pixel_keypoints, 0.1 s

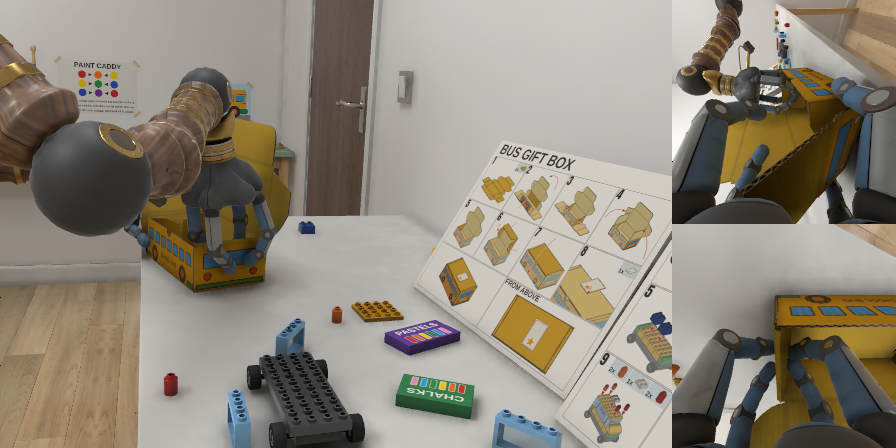R -172 60 1110, 10 92 38, 18 -39 90, 21, tips 0 -27 174, 18 2 173, 3 14 173, -25 -2 173. L -305 -43 1256, 61 34 -72, -62 76 -17, 124, tips 0 97 179, 46 0 178, 0 -47 178, -111 -5 176. Base. Camera 371, 6 -97 -23

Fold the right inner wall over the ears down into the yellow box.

R387453500397556506402546494t500507497i489497494m496484490r513503493 L317438500320503502364428499t499495501i500500500m500500500r511506504 B500500500
